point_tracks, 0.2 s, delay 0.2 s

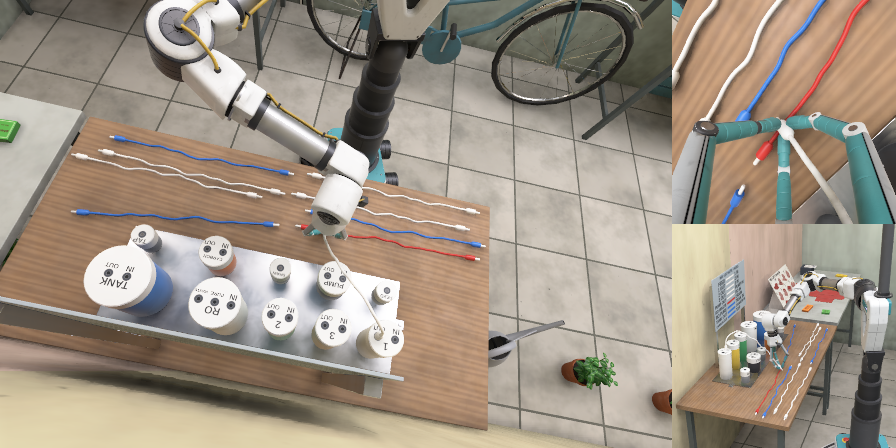R -32 14 952, -11 19 97, -9 97 -20, 9, tips 0 -10 197, 9 4 198, -10 6 198. Base. Camera 909, 13 -38 -92
0: (327.0, 218.9, 0.835)
1: (323.5, 222.8, 0.955)
2: (322.4, 233.4, 0.949)
3: (0.000, -0.010, 0.197)
4: (0.009, 0.004, 0.198)
5: (-0.010, 0.006, 0.198)
base: (0.000, 0.000, 0.000)

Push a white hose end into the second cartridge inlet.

0: (328.1, 214.8, 0.812)
1: (324.3, 219.7, 0.932)
2: (323.3, 229.7, 0.926)
3: (0.000, 0.003, 0.192)
4: (-0.012, -0.006, 0.189)
5: (0.012, -0.007, 0.189)
